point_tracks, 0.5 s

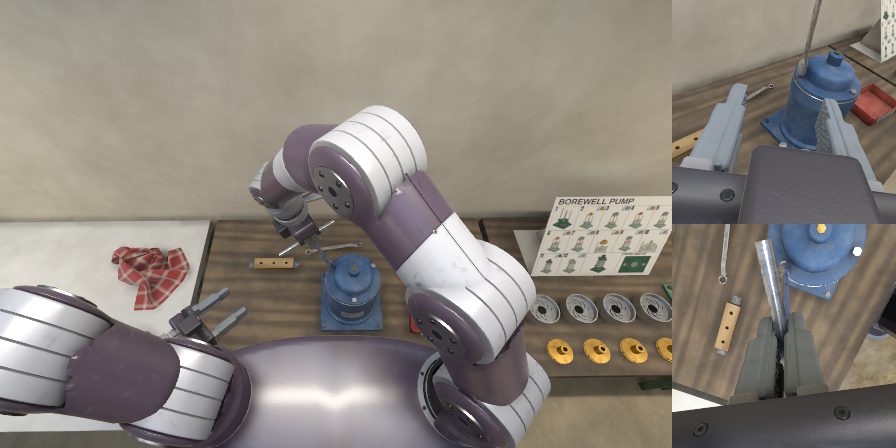R -58 28 742, 21 41 89, 52 72 -46, 9. L -236 181 738, 68 -50 53, 72 59 -37, 56. Base. Camera 1062, 0 -55 -84
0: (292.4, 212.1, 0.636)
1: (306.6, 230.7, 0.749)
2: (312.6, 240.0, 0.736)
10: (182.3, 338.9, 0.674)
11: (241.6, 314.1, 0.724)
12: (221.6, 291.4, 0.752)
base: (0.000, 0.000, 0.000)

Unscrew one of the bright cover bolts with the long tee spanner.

0: (292.4, 213.5, 0.641)
1: (307.5, 232.9, 0.752)
2: (311.6, 239.3, 0.742)
10: (182.3, 338.6, 0.674)
11: (241.6, 313.9, 0.724)
12: (221.6, 291.3, 0.752)
